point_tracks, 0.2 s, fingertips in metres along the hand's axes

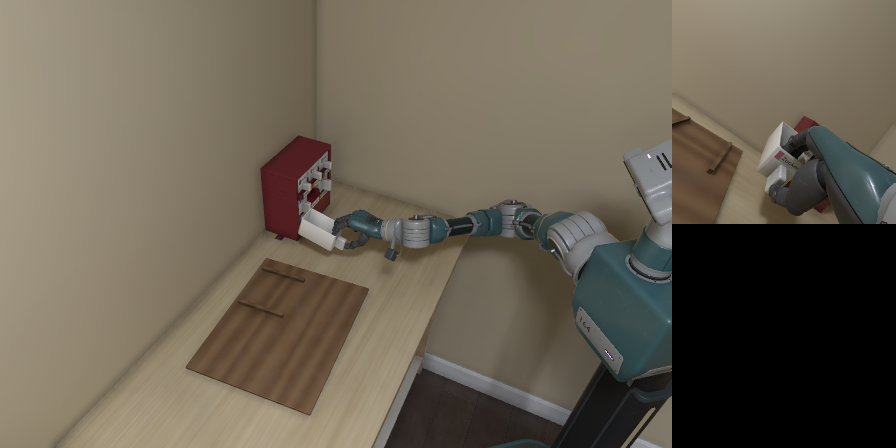R 15 42 1405, -58 44 68, -69 -71 -14, 27, tips 15 22 124, 23 65 125, 6 64 125, -10 43 55, -22 42 50. Base. Camera 1050, 2 -78 -63
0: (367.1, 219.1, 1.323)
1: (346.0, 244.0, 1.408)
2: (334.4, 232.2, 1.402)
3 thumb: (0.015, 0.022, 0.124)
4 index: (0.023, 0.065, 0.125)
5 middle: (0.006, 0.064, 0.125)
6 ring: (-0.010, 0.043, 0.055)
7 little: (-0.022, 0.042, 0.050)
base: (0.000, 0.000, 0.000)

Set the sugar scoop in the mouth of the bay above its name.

0: (375.1, 205.9, 1.358)
1: (354.8, 230.8, 1.443)
2: (346.5, 223.1, 1.440)
3 thumb: (0.016, 0.045, 0.118)
4 index: (0.022, 0.057, 0.123)
5 middle: (0.006, 0.051, 0.120)
6 ring: (-0.010, 0.043, 0.056)
